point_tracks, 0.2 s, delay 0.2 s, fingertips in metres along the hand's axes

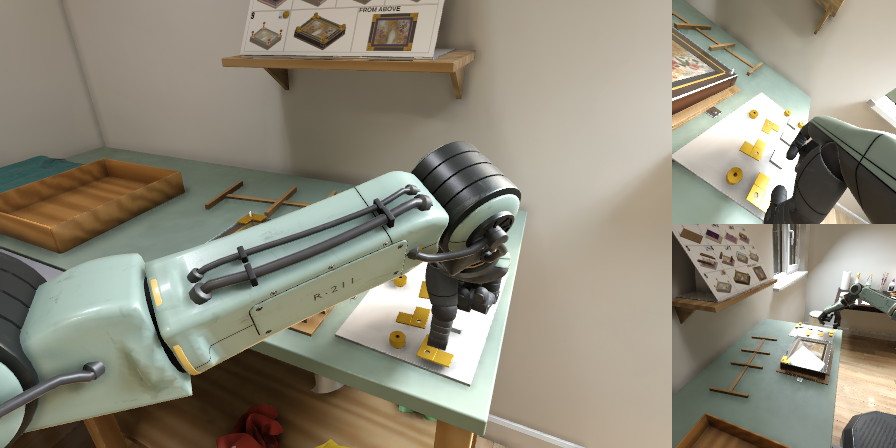R 149 128 532, 3 89 46, 49 -42 77, 28, tips 22 24 129, 22 89 130, 8 52 90, -14 48 79. Base. Camera 411, -3 -89 -46
0: (459.0, 241.5, 0.477)
1: (444.0, 332.7, 0.514)
2: (454.0, 310.7, 0.550)
3 thumb: (0.022, 0.024, 0.129)
4 index: (0.022, 0.089, 0.130)
5 middle: (0.008, 0.052, 0.090)
6 ring: (-0.014, 0.048, 0.079)
base: (0.000, 0.000, 0.000)

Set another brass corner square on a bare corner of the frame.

0: (459.8, 241.8, 0.479)
1: (444.7, 332.7, 0.515)
2: (454.7, 310.7, 0.552)
4 index: (0.022, 0.088, 0.130)
6 ring: (-0.014, 0.049, 0.079)
base: (-0.024, 0.000, 0.000)
